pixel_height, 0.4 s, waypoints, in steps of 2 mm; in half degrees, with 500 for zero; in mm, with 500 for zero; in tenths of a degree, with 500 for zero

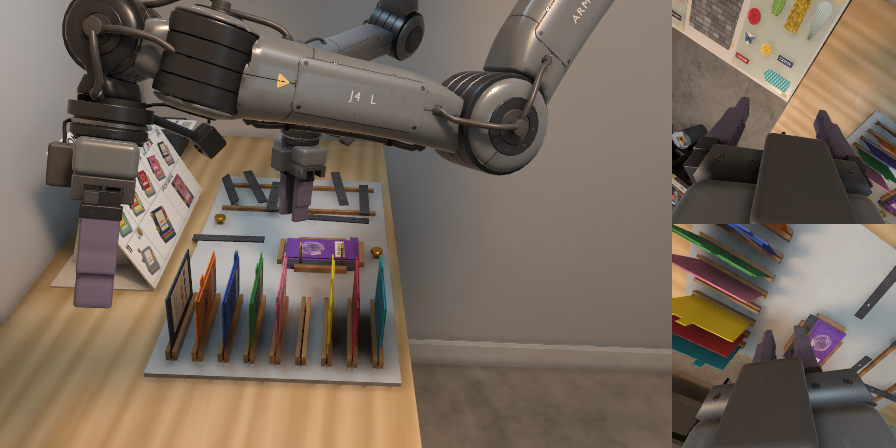R -56 516 988, -8 99 -14, -61 7 79, 29. L -201 319 472, -11 93 -36, -30 31 90, 94. Base. Camera 1496, 2 48 88, 100 -4 0

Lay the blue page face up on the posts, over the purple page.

R262225491489439511500 L095276588500500500500 B500500500
